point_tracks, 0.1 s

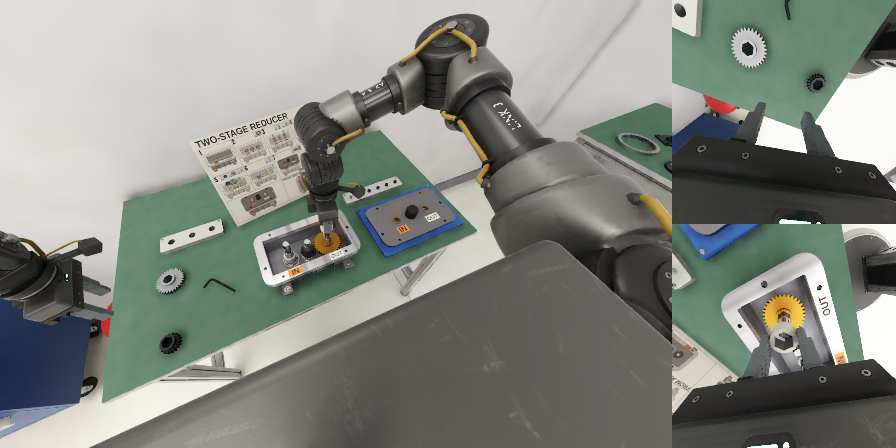R -28 -2 638, 1 57 82, 21 80 -56, 35. L -496 166 476, 0 57 82, 58 67 -46, 51. Base. Camera 668, 0 -57 -82
0: (323.1, 193.8, 0.540)
1: (323.5, 215.0, 0.654)
2: (327.1, 230.3, 0.623)
10: (40.3, 281.4, 0.377)
11: (103.2, 315.7, 0.459)
12: (100.1, 287.9, 0.492)
base: (0.000, 0.000, 0.000)

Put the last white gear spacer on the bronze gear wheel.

0: (323.4, 202.4, 0.566)
1: (324.7, 225.9, 0.670)
2: (326.0, 231.4, 0.659)
10: (40.4, 281.3, 0.377)
11: (103.2, 315.6, 0.459)
12: (100.2, 287.8, 0.492)
